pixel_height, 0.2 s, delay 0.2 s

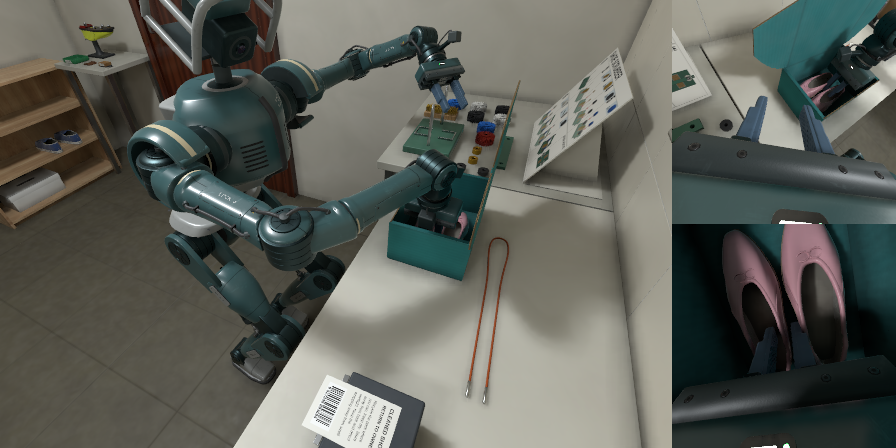R 197 558 619, 13 96 23, 86 1 -51, 19. L 282 361 877, 30 55 -78, -93 0 -36, 42. Base. Camera 582, -3 64 76, 100 4 0

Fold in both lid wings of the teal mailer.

R432218066500500500500 L453104221
